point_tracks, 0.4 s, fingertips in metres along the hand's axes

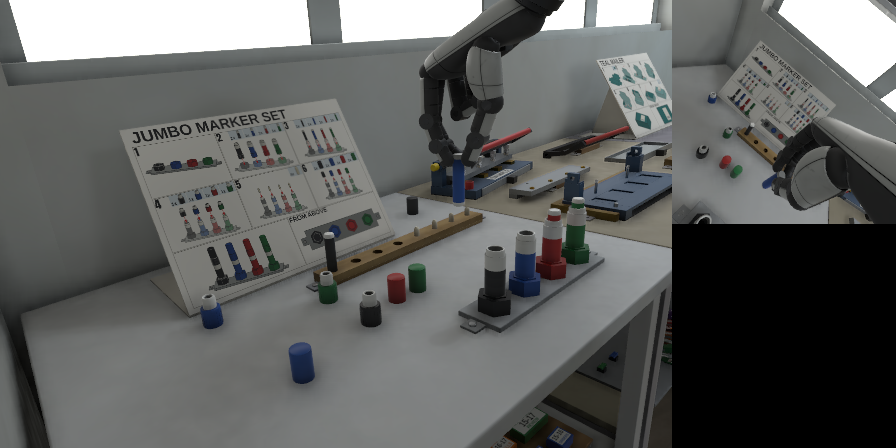R 171 -99 628, 8 94 34, -70 -18 69, 6, tips 22 54 176, 33 81 178, 9 80 178, -14 61 80, -31 60 72. Base. Camera 1167, -10 -94 -32
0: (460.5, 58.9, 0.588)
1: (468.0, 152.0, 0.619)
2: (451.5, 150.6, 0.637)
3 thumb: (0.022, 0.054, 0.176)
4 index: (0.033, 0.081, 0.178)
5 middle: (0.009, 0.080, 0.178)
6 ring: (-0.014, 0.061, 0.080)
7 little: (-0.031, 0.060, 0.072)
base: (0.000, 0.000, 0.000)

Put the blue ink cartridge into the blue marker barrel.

0: (521.8, 39.8, 0.537)
1: (526.2, 142.1, 0.568)
2: (510.7, 141.5, 0.582)
3 thumb: (0.023, 0.064, 0.173)
4 index: (0.032, 0.075, 0.176)
5 middle: (0.008, 0.075, 0.176)
6 ring: (-0.014, 0.060, 0.080)
